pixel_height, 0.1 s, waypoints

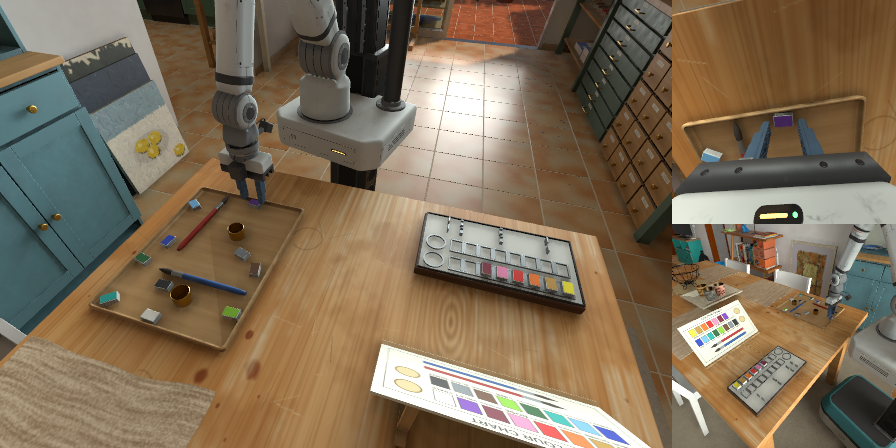R -196 535 644, 0 100 0, 93 0 -38, 38. Camera 574, 1 70 72, 100 -1 0

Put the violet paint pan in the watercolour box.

R252199027500499500500
